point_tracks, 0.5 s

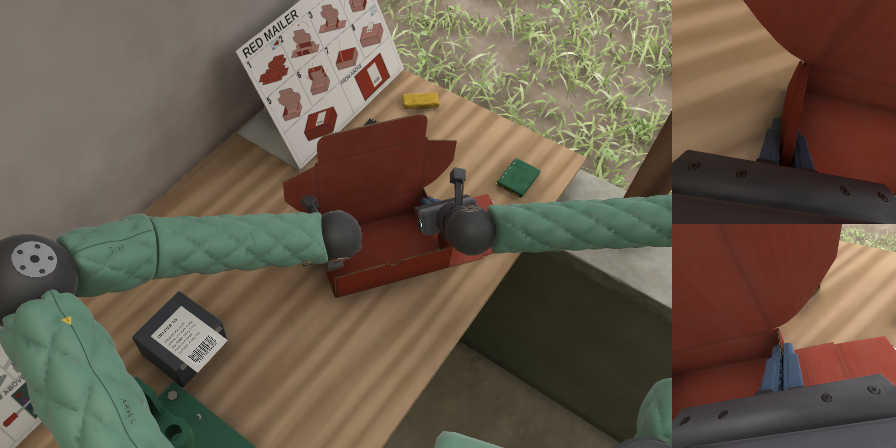R 190 -43 1377, -24 -26 93, 95 -25 18, 2. L -25 58 1345, -12 18 98, 96 -24 16, 11. Base. Camera 1149, 0 -59 -81
0: (450.5, 216.9, 1.265)
1: (422.1, 203.4, 1.375)
2: (432.1, 200.8, 1.379)
10: (329.5, 243.2, 1.228)
11: (330.0, 250.2, 1.348)
12: (315.4, 253.9, 1.343)
base: (0.000, 0.000, 0.000)

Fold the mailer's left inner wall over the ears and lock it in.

0: (450.6, 219.6, 1.272)
1: (423.1, 204.6, 1.382)
2: (432.3, 202.3, 1.385)
10: (330.9, 251.2, 1.245)
11: (333.5, 253.0, 1.366)
12: (312.0, 258.5, 1.359)
